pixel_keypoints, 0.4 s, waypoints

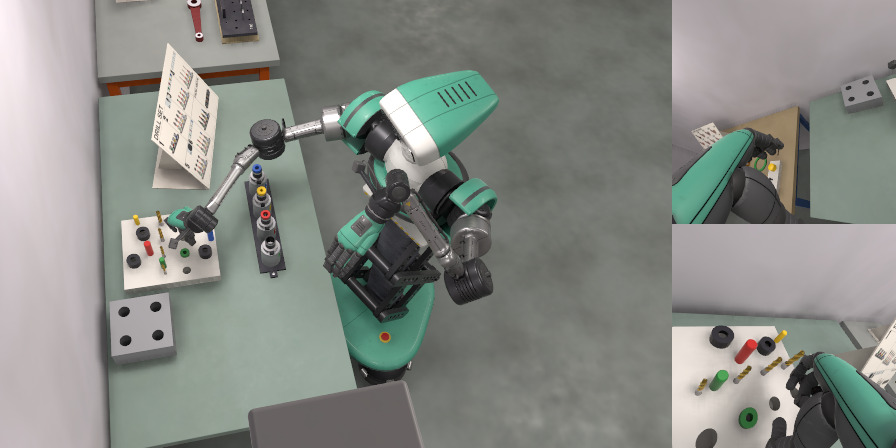R -471 38 1945, -8 52 85, -78 -57 27, 22, tips 17 21 106, 17 72 108, 6 43 74, -10 40 66, -21 39 59. L 27 64 1484, -8 52 85, 76 -52 39, 96, tips 15 12 123, 21 -106 124, 4 -106 125, -13 -107 122, -28 -104 102. Base. Camera 1834, 8 -52 -85

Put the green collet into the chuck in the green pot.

R341487499352525499340510500t500500500m500500500r500500499l501500501 L516502499529522499492562499 B496489521
